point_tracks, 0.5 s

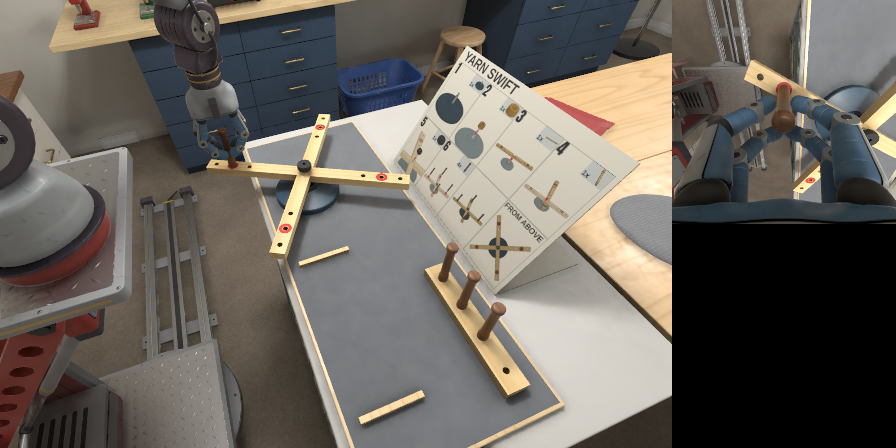R -233 -162 785, 4 66 75, 93 -29 21, 16, tips 19 -16 146, 18 16 146, -18 8 143, -18 -9 143. Base. Camera 608, -4 -66 -75
0: (210.0, 95.7, 0.695)
1: (218.0, 149.4, 0.781)
2: (234.7, 145.2, 0.789)
3: (0.019, -0.016, 0.146)
4: (0.018, 0.016, 0.146)
5: (-0.018, 0.008, 0.143)
6: (-0.018, -0.009, 0.143)
base: (0.000, 0.000, 0.000)

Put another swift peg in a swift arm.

0: (219.9, 74.4, 0.624)
1: (223.5, 136.9, 0.709)
2: (249.9, 130.6, 0.720)
3: (0.019, -0.024, 0.146)
4: (0.018, 0.024, 0.146)
5: (-0.018, 0.024, 0.146)
6: (-0.018, -0.024, 0.147)
